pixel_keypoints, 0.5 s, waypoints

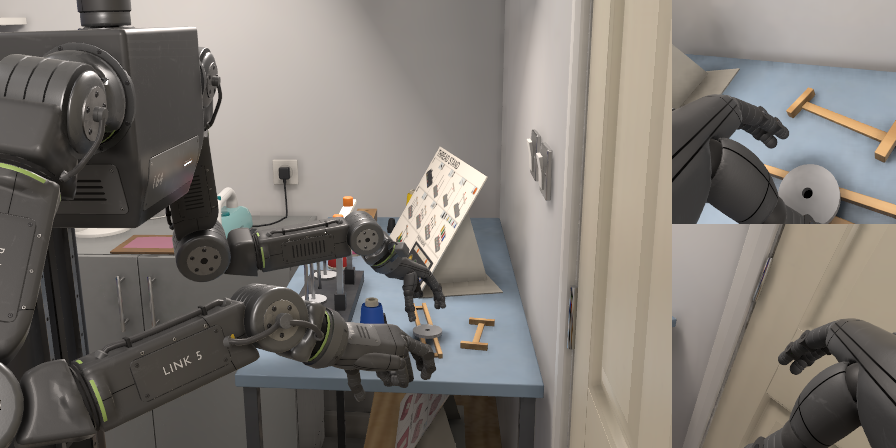R 66 186 919, 29 75 60, 93 -36 0, 68, tips 12 -1 105, 20 80 105, 5 80 105, -8 34 55, -18 33 50. L 172 163 1472, 28 96 1, -69 21 -69, 72, tips 12 3 104, 20 -82 106, 6 -82 105, -8 -34 55, -18 -33 50. Base. Camera 1449, -3 -97 -25

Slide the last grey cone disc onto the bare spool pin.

R527629500517752500590710500t500500500i500500500m500501500r500500500l501500500 L572565505576663508601645502t500493500i500505500m500508500r500500499l500500500 B500500500
